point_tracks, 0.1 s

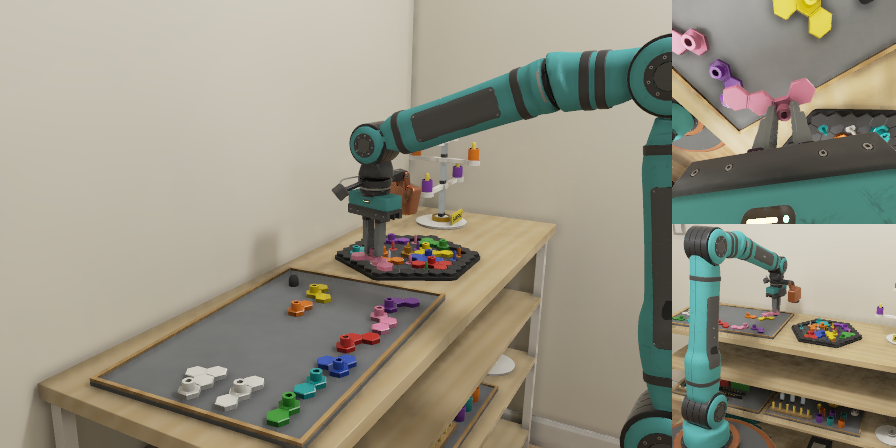R 80 52 1376, 0 97 26, -69 -19 70, 18. Camera 511, 0 -97 -26
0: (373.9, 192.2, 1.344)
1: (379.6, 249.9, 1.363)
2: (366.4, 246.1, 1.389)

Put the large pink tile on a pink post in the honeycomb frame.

0: (378.9, 190.0, 1.367)
1: (380.8, 246.1, 1.390)
2: (375.1, 243.8, 1.406)
